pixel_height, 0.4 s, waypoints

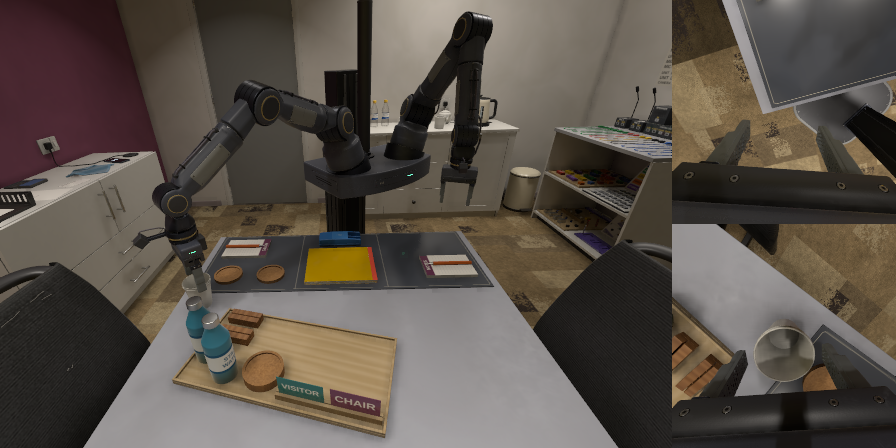R -383 494 665, 0 100 0, -64 0 77, 86. L 403 449 1018, -1 100 0, -93 -1 36, 76. Base. Camera 581, -1 46 89, 100 3 0

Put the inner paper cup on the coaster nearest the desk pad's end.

R194277088500500500479 L454199133500500500500 B500500500
